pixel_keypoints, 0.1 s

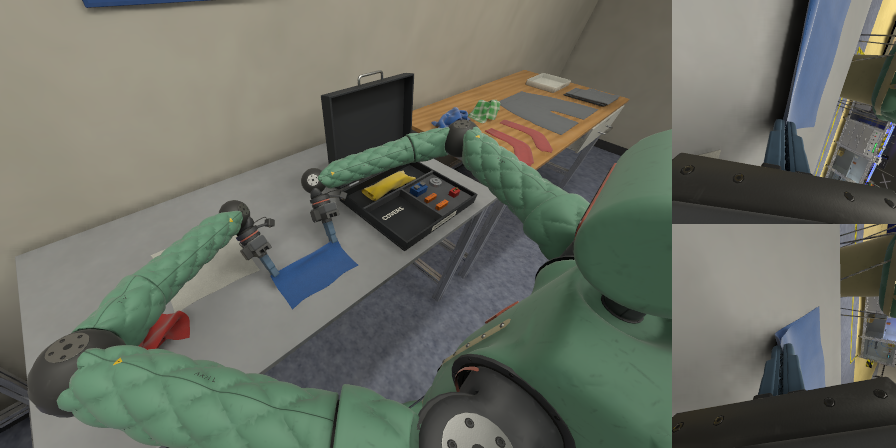R -11 52 1027, 31 95 4, 48 -12 -87, 2. L -188 147 916, 52 83 17, 48 -12 -87, 2. Base. Camera 772, 4 -72 -69

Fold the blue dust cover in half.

R485471500494521506498521493 L416522500440570492436570507 B500500500
